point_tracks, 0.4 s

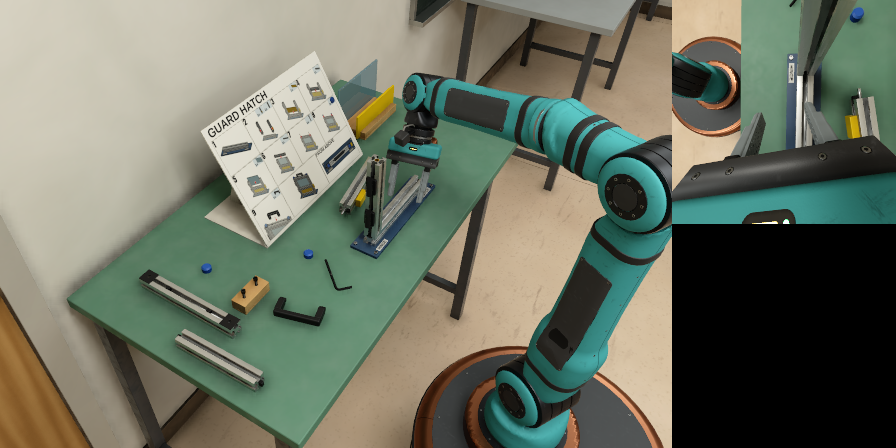R 156 -68 1353, -17 94 30, -94 -24 24, 56. Camera 977, 0 -73 -68
0: (415.4, 140.5, 1.318)
1: (420.7, 196.7, 1.344)
2: (388.2, 188.9, 1.362)

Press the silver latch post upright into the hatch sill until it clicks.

0: (397.6, 136.2, 1.328)
1: (414.0, 181.9, 1.395)
2: (383.7, 188.4, 1.377)
